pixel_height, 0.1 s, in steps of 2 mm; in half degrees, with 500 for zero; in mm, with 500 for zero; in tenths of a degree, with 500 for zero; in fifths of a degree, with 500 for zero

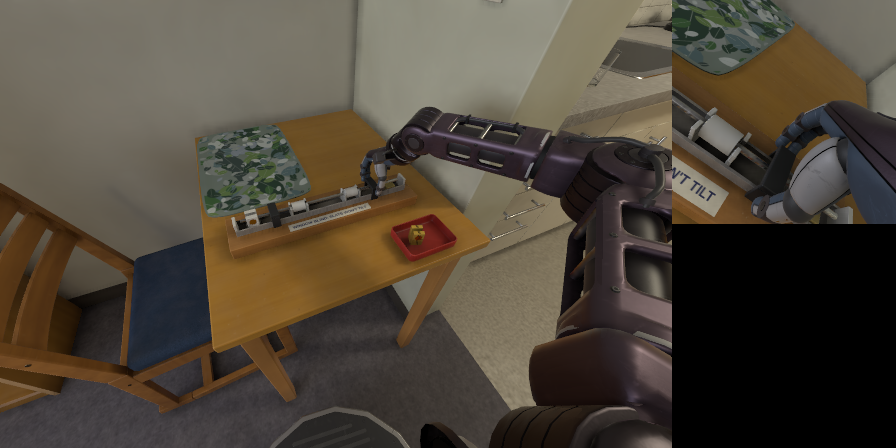R 87 396 502, -10 99 -5, -39 1 92, 48, tips 13 8 105, 19 68 105, 5 68 105, -8 35 47, -19 36 42. Base. Head -15 47. Camera 1209, 0 73 68, 100 0 0

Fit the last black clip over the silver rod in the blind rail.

R371178413500500500516t500493500i500507500m500508500r500499506l500499503 B500500500
